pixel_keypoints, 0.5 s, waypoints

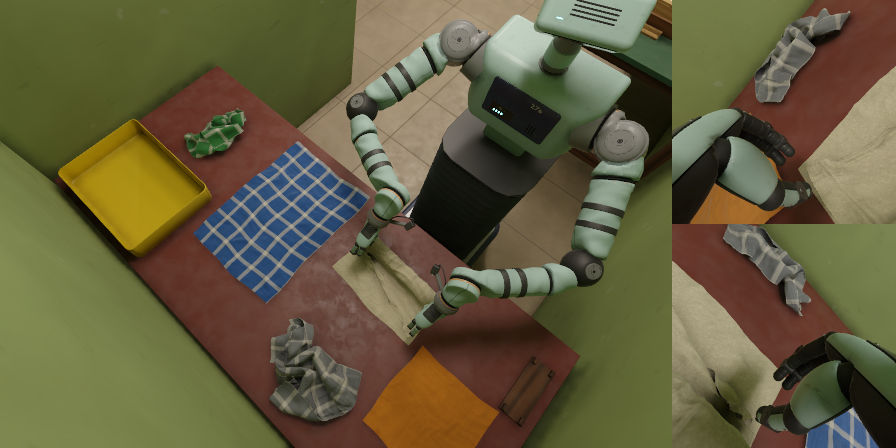R 85 71 1166, 0 40 92, -73 62 -27, 29, tips 13 18 105, 18 60 105, 4 60 105. L 226 270 1085, -2 40 91, 73 -62 29, 29, tips 13 -19 105, 18 -60 105, 3 -60 105. Base. Camera 1178, 1 -40 -91

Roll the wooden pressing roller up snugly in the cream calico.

R550474518543502512531515499t500500500i500501500m500500500 L614580522599601511591613506t500500500i500500500m500500500 B500500500
